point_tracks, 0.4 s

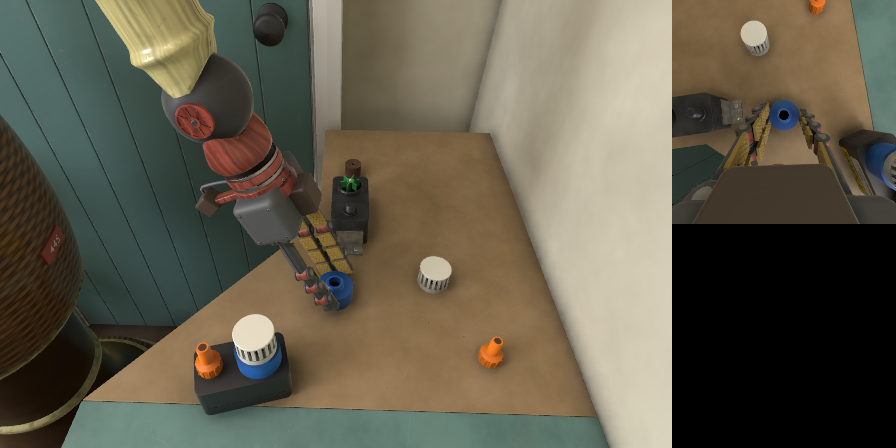R -9 74 584, 40 69 61, -13 70 -70, 46. Camera 498, 0 -71 -71
0: (286.0, 215.7, 0.511)
1: (331.9, 260.3, 0.608)
2: (324.7, 300.2, 0.561)

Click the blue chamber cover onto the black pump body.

0: (287.0, 214.8, 0.511)
1: (332.3, 262.1, 0.604)
2: (326.2, 296.3, 0.565)
